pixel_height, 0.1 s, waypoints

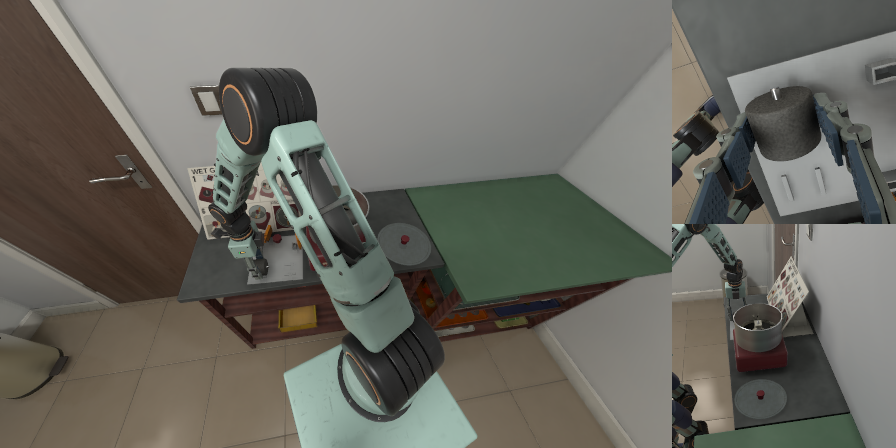R -265 671 405, 1 100 0, -11 0 99, 56. Base. Camera 713, 0 75 67, 100 0 0

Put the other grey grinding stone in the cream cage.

R253255102499501500491 B500500500
